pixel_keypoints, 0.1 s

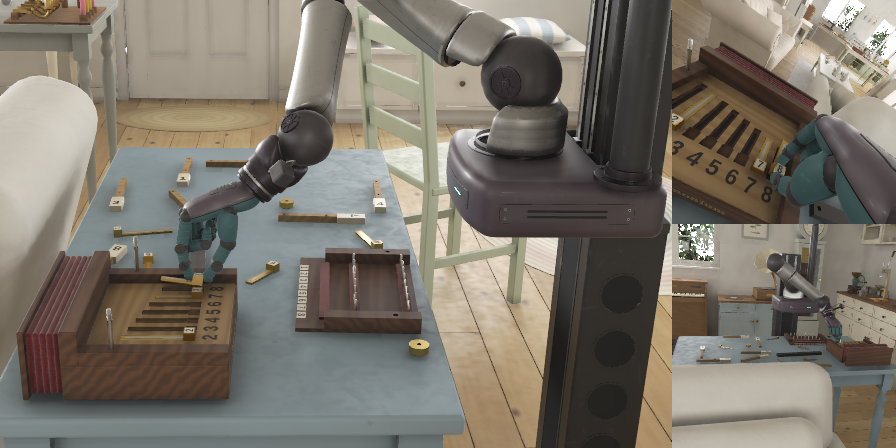R -189 66 1394, -18 96 20, -98 -16 -11, 2, tips 16 35 124, 16 59 125, 7 45 63, -10 43 56, -22 42 51. Base. Camera 1431, 2 -93 -36

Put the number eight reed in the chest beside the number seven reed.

R379445502370573501357569501t502511497i502490497m500500500r500500500l501499501
